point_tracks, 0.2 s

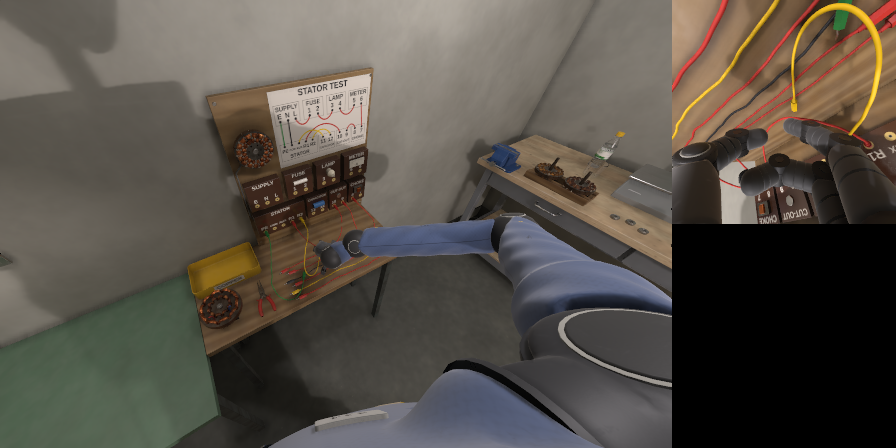R -38 109 1069, -9 0 100, -93 -37 -8, 1, tips 0 -32 170, 15 8 177, -15 -25 120. Base. Head -20 45. Camera 931, 0 -70 -72
0: (328.1, 251.1, 0.950)
1: (328.6, 248.8, 1.070)
2: (324.1, 247.1, 1.068)
3: (0.000, -0.032, 0.170)
4: (0.015, 0.008, 0.177)
5: (-0.015, -0.025, 0.120)
base: (0.000, 0.000, 0.000)
head: (-0.342, 0.792)

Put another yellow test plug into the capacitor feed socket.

0: (325.4, 256.4, 0.981)
1: (327.9, 253.4, 1.101)
2: (323.7, 251.7, 1.101)
4: (0.015, 0.007, 0.177)
